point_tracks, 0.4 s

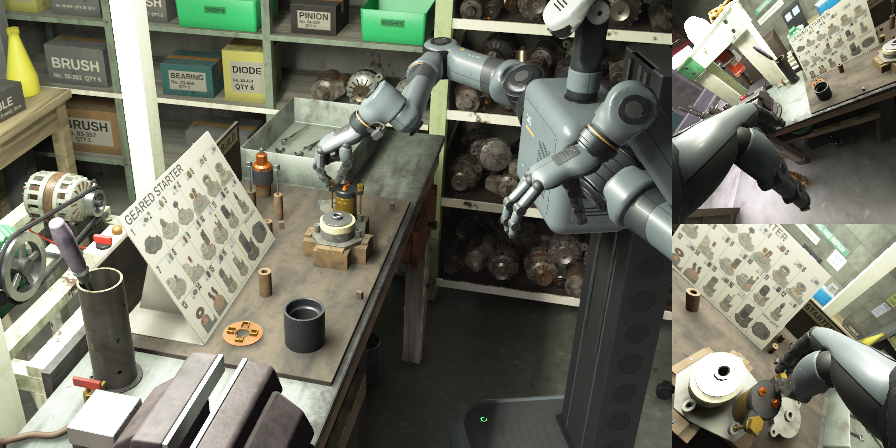R -7 -102 1967, -3 87 49, -99 -8 8, 5, tips 16 37 123, 24 58 125, 6 58 125, -13 41 58. L 334 -8 1369, 1 87 49, 100 -5 7, 96, tips 17 13 122, 29 -106 123, 6 -107 125, -18 -107 121. Base. Camera 1848, -1 -87 -49
0: (333.8, 130.3, 1.907)
1: (337.5, 178.9, 1.966)
2: (326.7, 178.0, 1.968)
3: (0.016, 0.037, 0.123)
4: (0.024, 0.058, 0.125)
5: (0.006, 0.058, 0.125)
6: (-0.013, 0.041, 0.058)
10: (552.5, 149.4, 1.310)
11: (579.4, 216.3, 1.372)
12: (508.3, 219.9, 1.365)
13: (0.017, 0.013, 0.122)
14: (0.029, -0.106, 0.123)
15: (0.006, -0.107, 0.125)
16: (-0.018, -0.107, 0.121)
base: (0.000, 0.000, 0.000)

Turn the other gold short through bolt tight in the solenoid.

0: (332.9, 130.8, 1.903)
1: (334.9, 179.6, 1.961)
2: (327.4, 177.3, 1.969)
3: (0.018, 0.049, 0.119)
4: (0.024, 0.052, 0.123)
5: (0.006, 0.052, 0.122)
6: (-0.013, 0.041, 0.057)
10: (552.4, 149.7, 1.310)
11: (579.3, 216.6, 1.372)
12: (508.2, 220.2, 1.364)
